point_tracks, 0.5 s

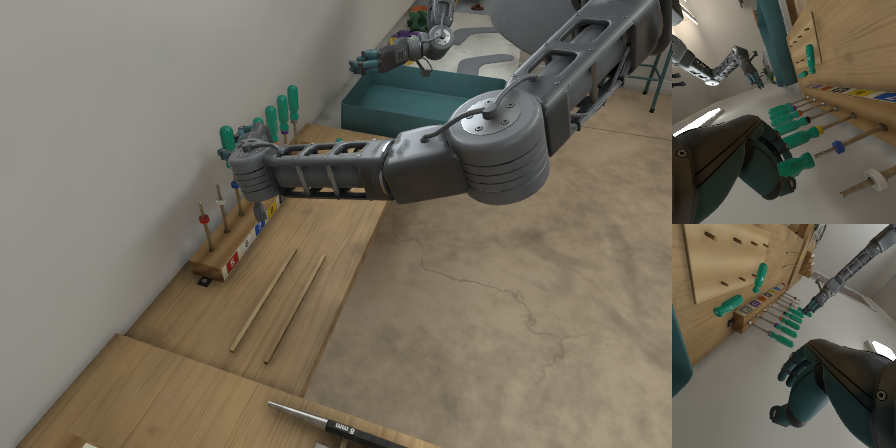R 59 -441 1222, -90 -13 41, -40 59 -70, 37, tips 15 21 125, 23 73 125, 6 73 125, -10 41 66. L -206 -148 877, -78 -13 62, -58 53 -62, 21, tips 15 -28 124, 24 -64 125, 6 -64 125, -10 -43 56. Base. Camera 667, 0 -76 -65
0: (398.9, 61.0, 1.174)
1: (360.4, 58.2, 1.242)
2: (352.8, 65.2, 1.202)
3: (0.015, 0.021, 0.125)
4: (0.023, 0.073, 0.125)
5: (0.006, 0.073, 0.125)
6: (-0.010, 0.041, 0.066)
10: (272.0, 149.2, 0.803)
11: (222.1, 151.7, 0.864)
12: (237.3, 142.9, 0.889)
13: (0.015, -0.028, 0.124)
14: (0.024, -0.064, 0.125)
15: (0.006, -0.064, 0.125)
16: (-0.010, -0.043, 0.056)
base: (0.000, 0.000, 0.000)

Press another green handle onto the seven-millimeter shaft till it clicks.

10: (272.6, 154.8, 0.811)
11: (226.0, 155.2, 0.877)
12: (235.4, 149.6, 0.893)
13: (0.015, -0.039, 0.122)
14: (0.023, -0.059, 0.124)
15: (0.006, -0.058, 0.123)
